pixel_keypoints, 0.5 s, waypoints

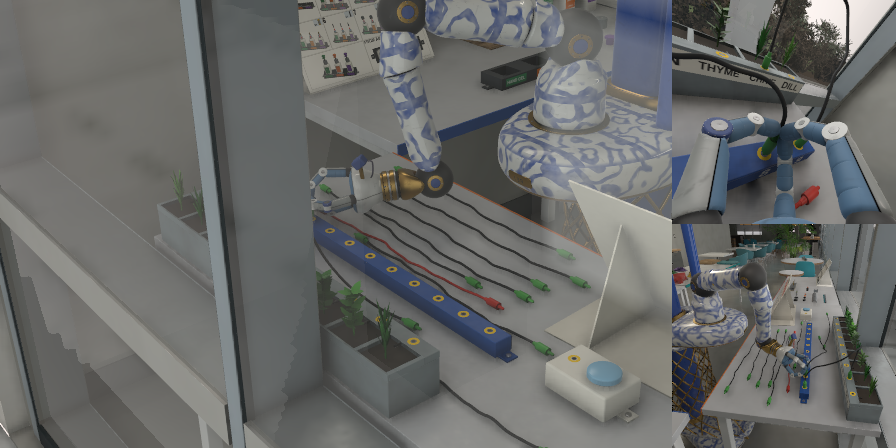R -57 -50 2103, -99 15 6, -1 -44 90, 2, tips 0 -13 133, 2 2 134, -9 7 132. Base. Camera 1013, -5 -88 -47

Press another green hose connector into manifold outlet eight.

R530448499471467502470459498t500510494i487491487m509493493 B500500500
